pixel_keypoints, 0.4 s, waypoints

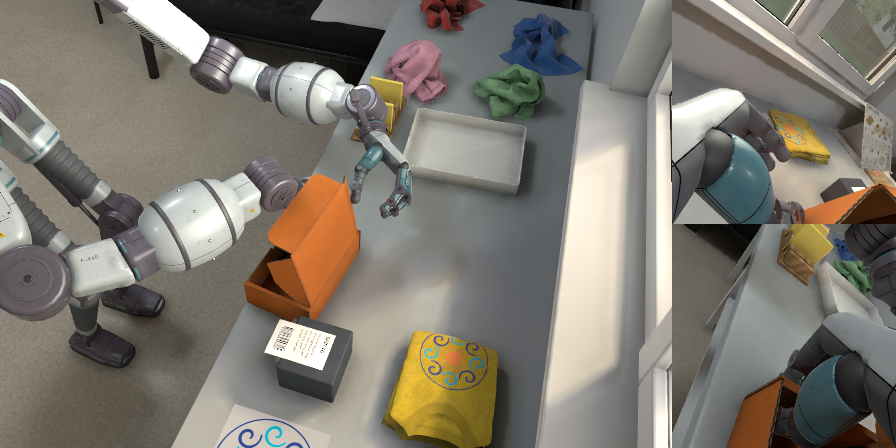R -47 2 1417, 15 72 68, 56 -63 54, 4, tips 21 43 153, 31 66 154, 6 69 154. L 74 -49 1322, -44 85 -28, -88 -35 31, 48, tips 21 -26 153, 29 -95 154, 6 -94 154. Base. Camera 1830, 0 -66 -75

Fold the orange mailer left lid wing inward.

R469443503476506504481499501t503522493i498487495m500493497 L543405490504465491536483489t502508500i500500500m500500500 B500500500
